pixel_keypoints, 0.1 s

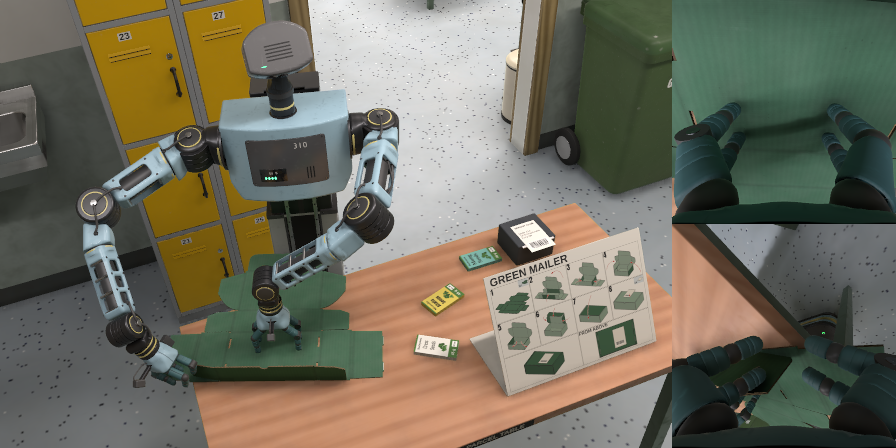R -374 392 1730, 54 65 54, -75 7 66, 36, tips 19 -26 110, 19 26 110, -19 26 110, -19 -26 111. L -151 310 1811, 8 75 65, -100 7 4, 90, tips 18 53 131, 19 -53 131, -19 -53 131, -19 53 131. Base. Camera 2223, -8 -75 -65

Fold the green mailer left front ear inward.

R324679512364719511348716513t500500500i500501500m500501500 L436636504425682503461679504t500499500i500503501m500510502r500497502
